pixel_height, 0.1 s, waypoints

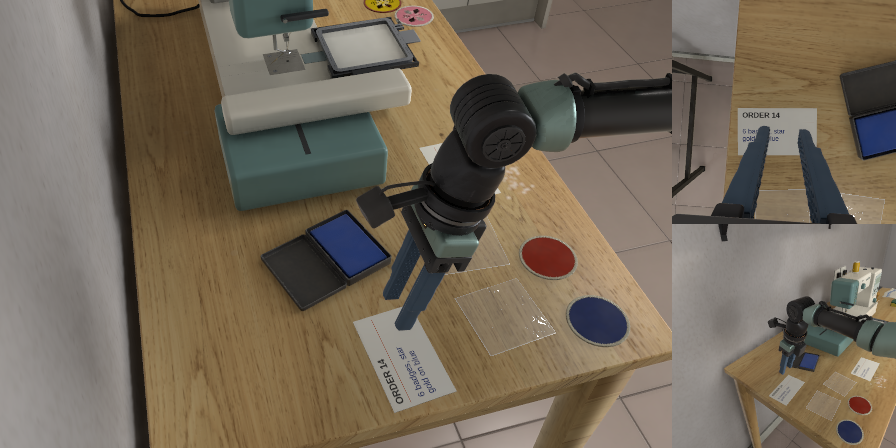R 66 583 420, -25 96 -7, -26 0 96, 30. Camera 678, 0 74 68, 100 0 0

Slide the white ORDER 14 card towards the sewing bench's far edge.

R398314075500499499500
